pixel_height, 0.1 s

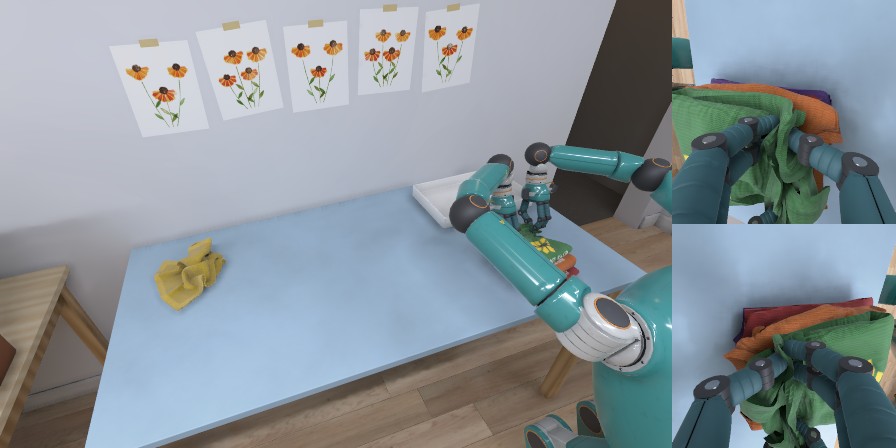R 596 742 914, 4 94 -33, 37 -32 -87, 0, tips 0 -5 141, 12 8 144, -12 9 145. L 487 746 868, 15 95 -28, -36 32 88, 4, tips 0 8 141, 12 -12 146, -12 -13 146. Base. Camera 843, -4 60 80, 100 6 0

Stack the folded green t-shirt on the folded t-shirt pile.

R530227092499500500500t500520487i500481490m500480490 L501238089498500500496t500477486i500522489m500522489
